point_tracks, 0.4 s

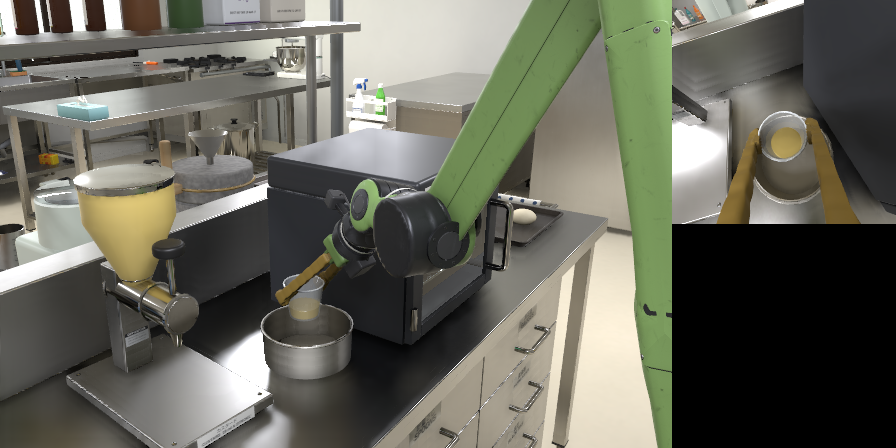R -54 106 1069, -48 49 73, 73 -23 64, 64. Camera 577, 0 -94 -33
0: (337.3, 254.1, 0.982)
1: (282.3, 295.4, 1.042)
2: (321.4, 280.2, 1.096)

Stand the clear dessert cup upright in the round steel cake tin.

0: (337.0, 279.8, 0.995)
1: (283.0, 319.0, 1.056)
2: (321.0, 303.1, 1.109)
